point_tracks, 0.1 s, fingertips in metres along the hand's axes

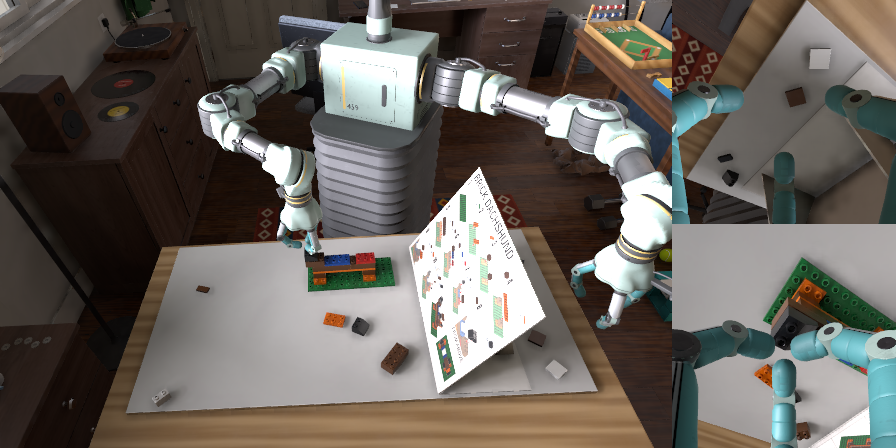R -74 55 1080, 5 73 68, 100 -9 2, 13, tips 0 -16 133, 12 7 132, -12 7 132. L 505 155 836, 5 73 68, -38 65 -66, 66, tips 0 41 143, 35 -20 143, -35 -20 143. Base. Camera 906, -5 -73 -68
0: (299.6, 208.6, 0.998)
1: (298.1, 245.9, 1.080)
2: (311.7, 244.7, 1.081)
3 thumb: (0.000, -0.016, 0.133)
4 index: (0.012, 0.007, 0.132)
5 middle: (-0.012, 0.007, 0.132)
10: (626.3, 262.5, 0.754)
11: (601.4, 322.7, 0.808)
12: (600.7, 287.9, 0.865)
13 thumb: (0.000, 0.041, 0.143)
14 index: (0.035, -0.020, 0.143)
15 middle: (-0.035, -0.020, 0.143)
base: (0.000, 0.000, 0.000)

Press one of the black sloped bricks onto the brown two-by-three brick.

0: (300.6, 209.5, 1.001)
1: (301.4, 247.1, 1.081)
2: (310.1, 244.8, 1.085)
3 thumb: (0.000, -0.016, 0.130)
4 index: (0.006, 0.004, 0.129)
5 middle: (-0.006, 0.003, 0.129)
14 index: (0.035, -0.021, 0.143)
15 middle: (-0.035, -0.021, 0.143)
